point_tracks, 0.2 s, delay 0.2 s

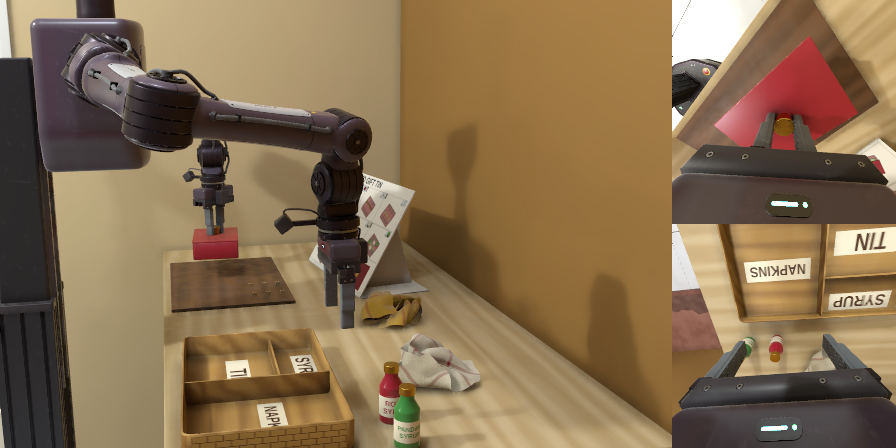R 5 138 1252, 1 98 19, -21 -19 96, 110. L -333 16 2140, 2 98 20, 60 -17 78, 26. Base. Camera 573, -1 -98 -20
0: (337.1, 235.6, 1.229)
1: (347.0, 320.6, 1.190)
2: (329.8, 297.1, 1.315)
10: (212.1, 185.9, 2.116)
11: (220.2, 227.5, 2.157)
12: (208.3, 230.4, 2.122)
base: (0.000, 0.000, 0.000)

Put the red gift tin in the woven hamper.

0: (337.5, 236.6, 1.227)
1: (347.4, 321.9, 1.188)
2: (330.2, 298.0, 1.313)
10: (212.4, 185.0, 2.113)
11: (219.5, 226.9, 2.152)
12: (209.5, 229.3, 2.122)
base: (0.000, 0.000, -0.164)
